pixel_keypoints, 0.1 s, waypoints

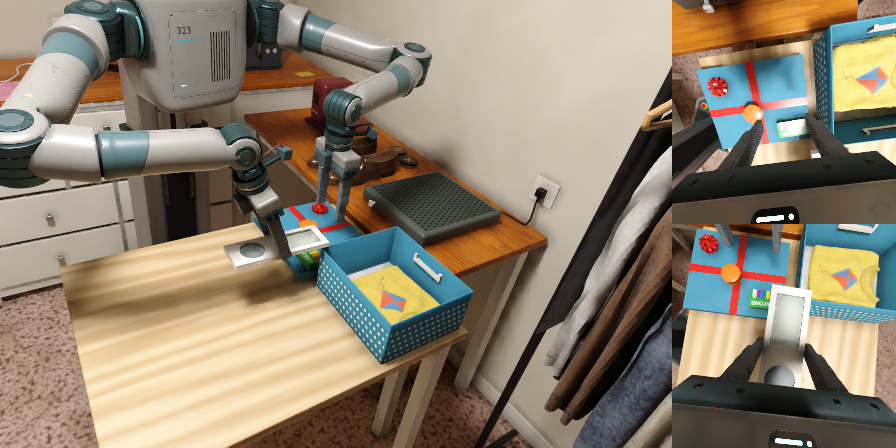R -131 41 1015, 18 70 69, 51 53 -67, 74. L -14 -43 1160, -12 83 55, 53 52 -67, 77. Base. Camera 765, 12 -82 -56

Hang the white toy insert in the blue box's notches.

R452471498458515495474547499 L493407516499486514479455518 B500500500
